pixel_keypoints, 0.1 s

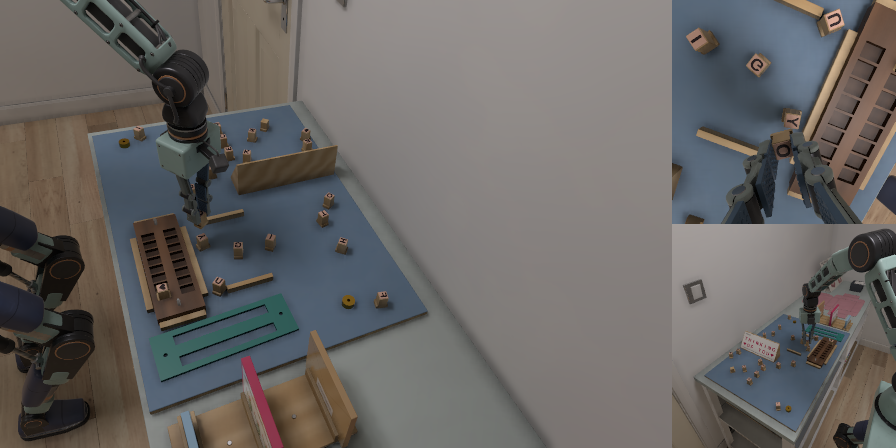R -266 -28 933, -11 69 72, -47 60 -65, 17. Base. Camera 781, 11 -69 -72

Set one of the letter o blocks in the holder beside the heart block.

R339429453354496454340508460 B500500500
